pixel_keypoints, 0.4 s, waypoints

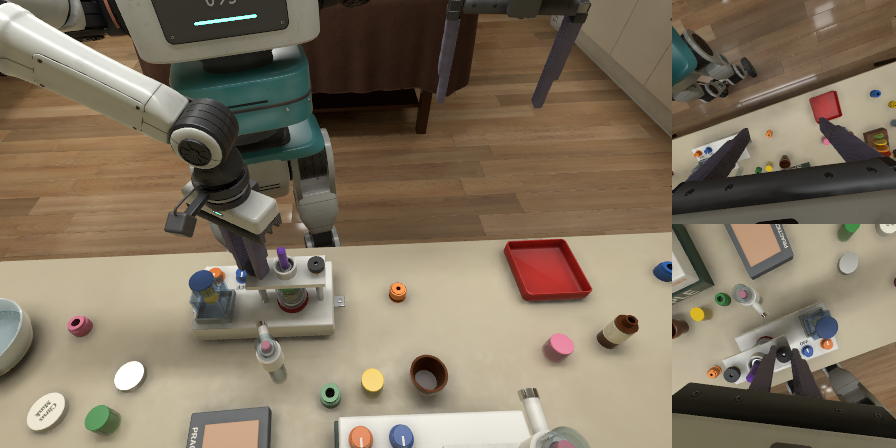R -137 69 611, 4 66 75, -87 -35 35, 27. L 229 -193 552, 4 65 75, 99 10 -14, 128. Base. Camera 663, -4 -65 -76

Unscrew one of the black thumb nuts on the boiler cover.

R399488500427555520405566480 L677174501 B500500500
